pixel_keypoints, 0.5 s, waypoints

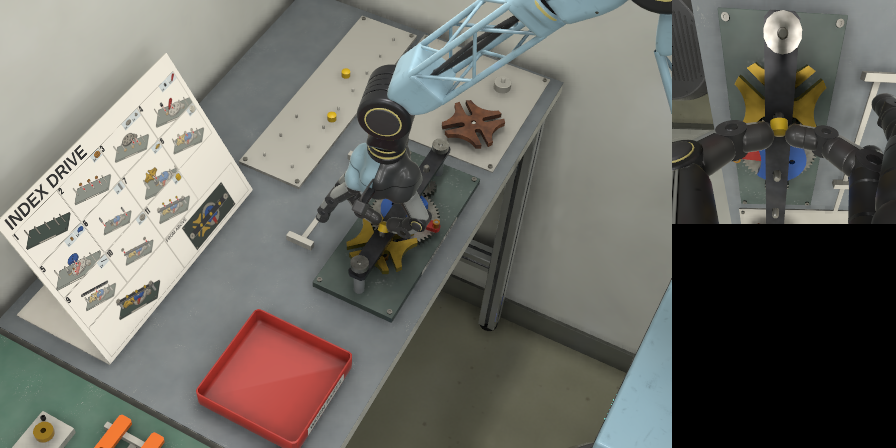R 75 -1 1666, -1 62 78, -87 -39 30, 10, tips 0 -22 158, 30 95 176, 0 11 161, -30 100 175. Base. Camera 1371, 0 -63 -78

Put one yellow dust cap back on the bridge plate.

R539442486549498496539490494t500509496i500500500m500487493r500500500 B500500500
